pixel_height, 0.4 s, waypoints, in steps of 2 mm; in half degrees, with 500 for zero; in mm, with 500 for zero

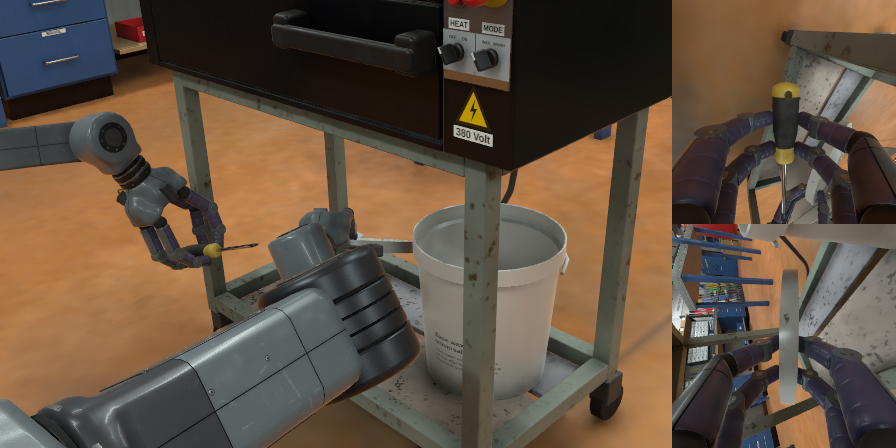R -31 598 1161, 16 40 90, -6 92 -39, 1, tips 22 -9 176, 22 11 174, -22 10 174, -22 -11 176. L -274 624 1204, 46 87 15, 46 -38 80, 26, tips 22 24 175, 22 -21 175, -22 -18 175, -22 20 175. Camera 931, -3 44 90, 100 6 0

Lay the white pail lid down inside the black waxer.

R359270135494492500499t500528484i500470485m500470485r500537476 L201250154500500500485t500477491i499537480m499533484r499469486
